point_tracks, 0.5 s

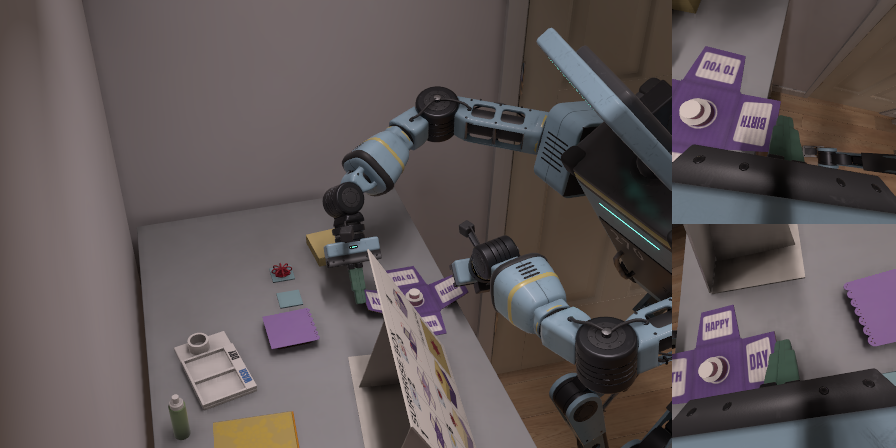R 51 155 1784, 17 98 -7, -97 16 -16, 0. L 282 118 1824, -11 26 96, 98 -16 16, 0. Base. Camera 1993, -3 -82 -58
0: (349.5, 240.5, 1.793)
1: (363.9, 296.2, 1.786)
2: (354.6, 297.8, 1.783)
10: (482.4, 266.4, 1.709)
11: (471.4, 277.6, 1.826)
12: (462.5, 279.2, 1.823)
base: (0.000, 0.000, 0.000)

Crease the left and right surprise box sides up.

0: (357.8, 229.5, 1.781)
1: (372.4, 285.5, 1.774)
2: (363.1, 287.2, 1.771)
10: (474.0, 257.6, 1.691)
11: (463.3, 269.6, 1.808)
12: (454.3, 271.1, 1.805)
